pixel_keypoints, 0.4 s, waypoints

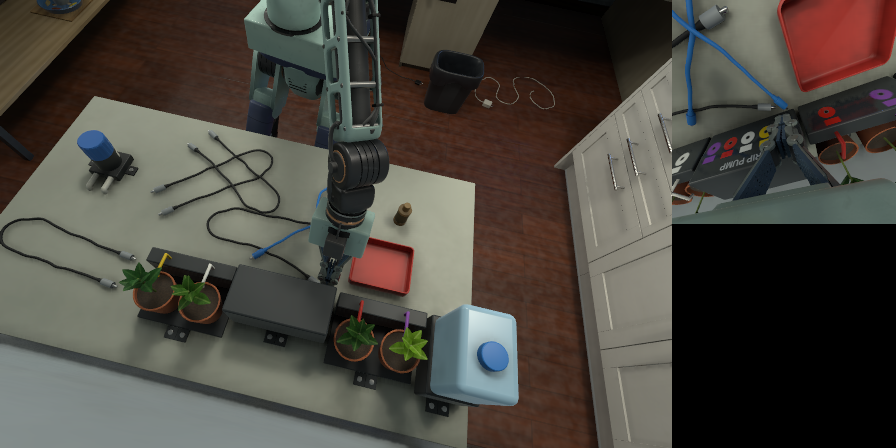R -16 114 663, -17 71 68, 95 30 -8, 0. Base. Camera 703, 8 -45 -89

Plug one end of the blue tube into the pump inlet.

R498537487483597484493602483
